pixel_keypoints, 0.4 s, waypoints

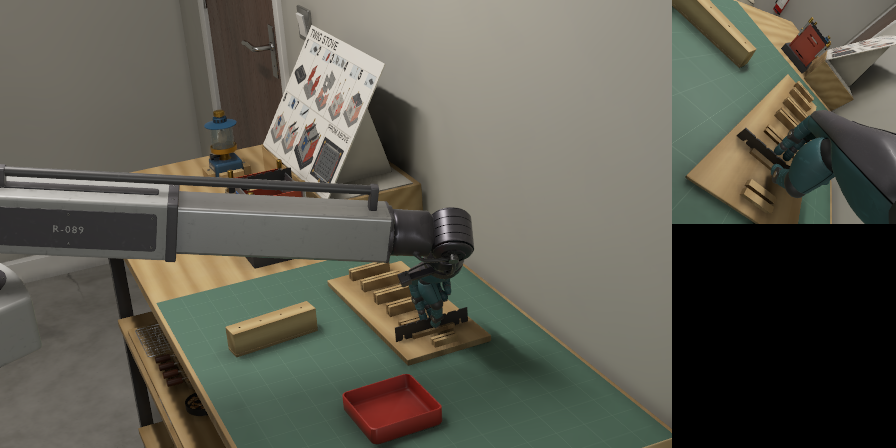R 165 162 1936, 20 88 43, -39 -33 86, 13, tips 15 34 121, 23 62 123, 6 63 122, -9 31 78, -18 32 70. Base. Camera 964, -9 -91 -39

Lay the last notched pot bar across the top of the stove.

R582551501597645502590636500t500500501i500501500m500499500r500500500l500500500 B500500500
